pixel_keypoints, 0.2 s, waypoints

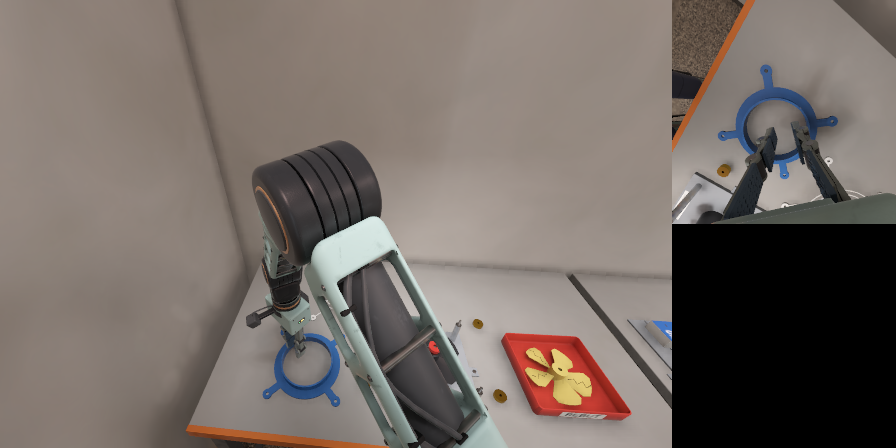R -109 320 731, 2 82 58, -72 -39 57, 28. Base. Camera 1574, 0 -81 -59

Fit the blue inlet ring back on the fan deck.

R440642514454687524439679504 B500500500
